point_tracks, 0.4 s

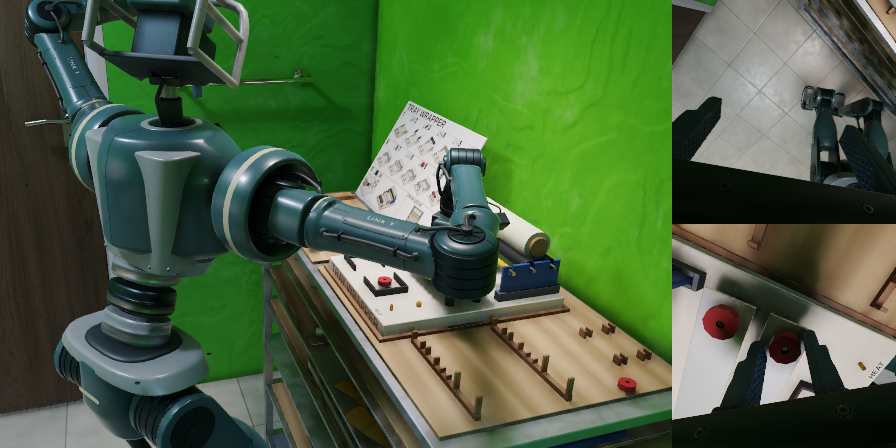R 213 94 1231, -3 93 37, -55 29 -78, 35. L -373 -327 1625, -3 93 37, 75 26 -60, 110. Base. Camera 640, 3 -93 -37
0: (457.7, 213.2, 1.187)
1: (457.3, 269.1, 1.253)
2: (444.8, 279.7, 1.210)
10: (177.8, 36.4, 1.580)
11: (197.8, 91.5, 1.585)
12: (164.7, 83.8, 1.664)
base: (0.000, 0.000, 0.000)

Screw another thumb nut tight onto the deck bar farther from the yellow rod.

0: (458.0, 213.2, 1.187)
1: (445.2, 268.1, 1.255)
2: (458.4, 281.0, 1.207)
10: (177.7, 36.3, 1.580)
11: (197.7, 91.4, 1.585)
12: (164.6, 83.8, 1.664)
